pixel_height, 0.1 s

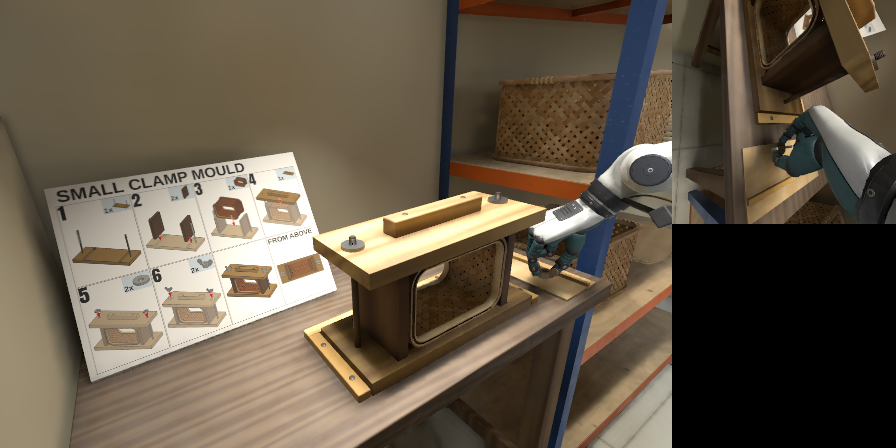R 375 338 582, 3 98 21, -99 0 13, 7, tips 15 32 124, 16 63 125, 7 44 66, -10 40 59, -21 40 54. Base. Camera 379, -2 36 93, 100 6 0

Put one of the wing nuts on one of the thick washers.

R546264051500500500493t501505499i501494499m500500498r500500500l500500500 B500500500
